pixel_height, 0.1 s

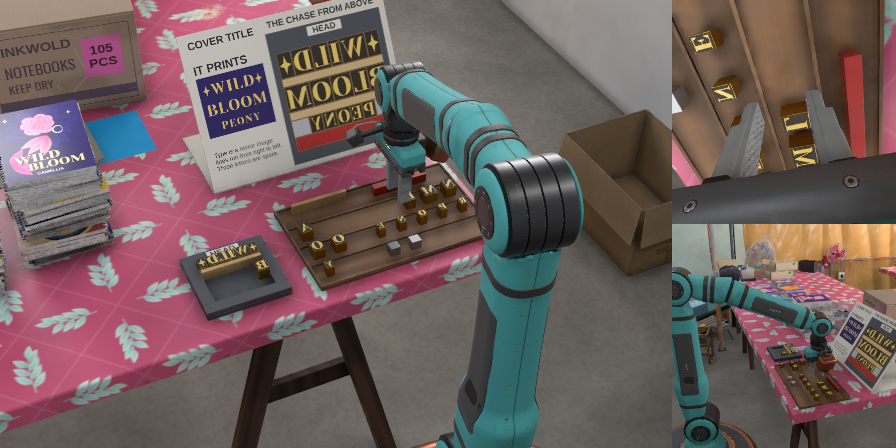R 105 1319 1579, -1 100 -1, -41 0 91, 35. Camera 1378, 0 66 75, 100 1 0

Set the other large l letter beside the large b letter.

R407185056501500499500
